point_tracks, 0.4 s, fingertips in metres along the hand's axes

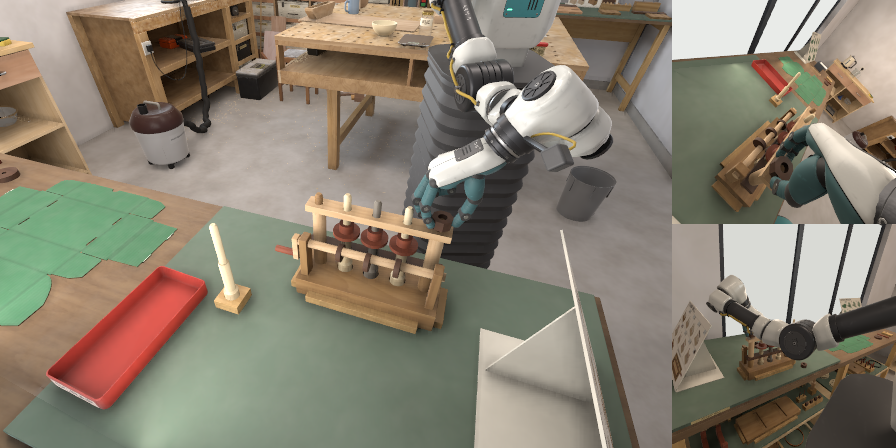R 178 -8 588, 0 76 65, -99 -8 9, 27, tips 16 27 124, 24 68 125, 6 69 125, -10 41 58, -21 40 53. Base. Camera 607, 1 -76 -65
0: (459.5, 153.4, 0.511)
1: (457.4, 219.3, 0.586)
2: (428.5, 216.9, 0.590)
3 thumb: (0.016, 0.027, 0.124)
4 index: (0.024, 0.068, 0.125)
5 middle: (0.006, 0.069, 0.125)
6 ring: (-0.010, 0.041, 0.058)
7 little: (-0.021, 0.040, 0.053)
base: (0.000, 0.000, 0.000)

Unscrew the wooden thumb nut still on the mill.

0: (459.6, 151.5, 0.512)
1: (448.1, 212.3, 0.598)
2: (437.9, 220.8, 0.581)
3 thumb: (0.016, 0.047, 0.118)
4 index: (0.022, 0.057, 0.122)
5 middle: (0.006, 0.058, 0.121)
6 ring: (-0.011, 0.043, 0.056)
7 little: (-0.021, 0.042, 0.051)
